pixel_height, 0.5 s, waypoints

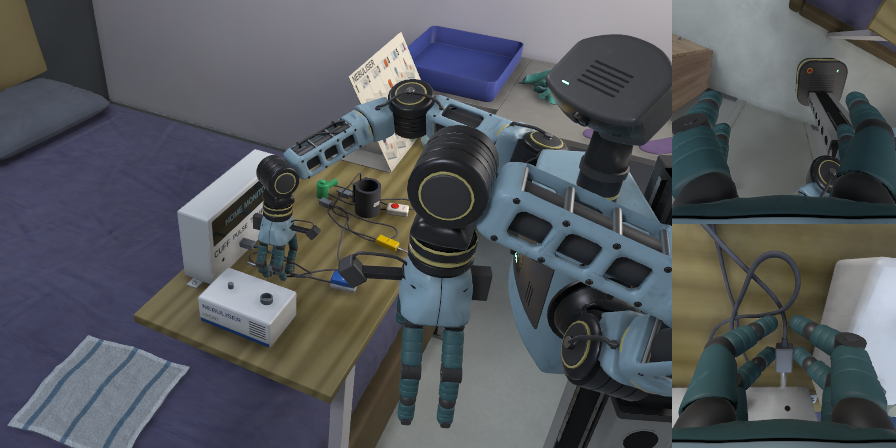R -87 879 1055, 0 100 -8, -35 -8 -94, 10, tips 18 -13 131, 19 13 131, -19 16 132, -19 -15 132. L 110 495 458, 0 100 0, 6 0 100, 112, tips 19 66 131, 19 -66 131, -19 -66 131, -19 66 131. Base. Camera 932, 2 58 81, 100 -4 0

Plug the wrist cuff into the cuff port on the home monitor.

R261268054499511500499t500500500i500501500m500487495r500512496 L421359437 B500500500
